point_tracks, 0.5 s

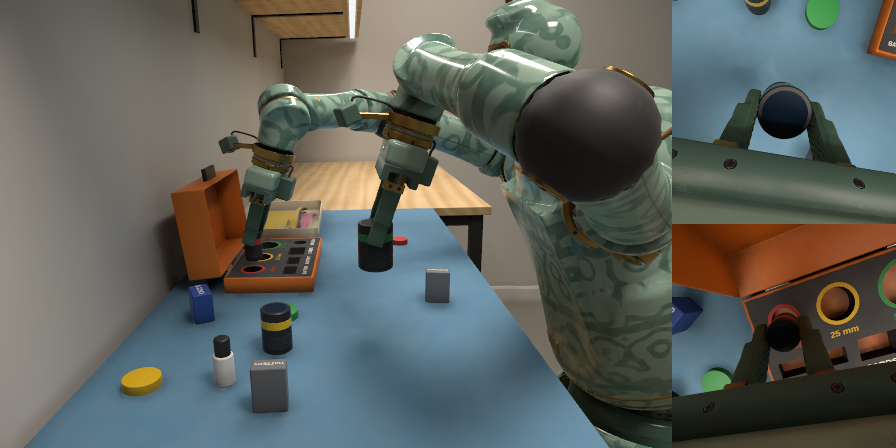R -140 18 849, -28 92 27, 13 -24 96, 29. L 52 9 659, -29 93 23, 3 -24 97, 45. Base. Camera 1087, -3 -97 -24
0: (269.3, 166.2, 0.817)
1: (247.8, 237.6, 0.825)
2: (256.3, 230.1, 0.872)
10: (404.8, 141.8, 0.631)
11: (373.7, 224.0, 0.690)
12: (376.2, 236.5, 0.627)
base: (0.000, 0.000, 0.000)

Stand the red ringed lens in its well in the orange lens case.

0: (267.2, 168.2, 0.814)
1: (246.8, 238.7, 0.829)
2: (252.6, 233.3, 0.862)
10: (404.5, 140.8, 0.630)
11: (373.6, 224.5, 0.682)
12: (375.5, 234.0, 0.633)
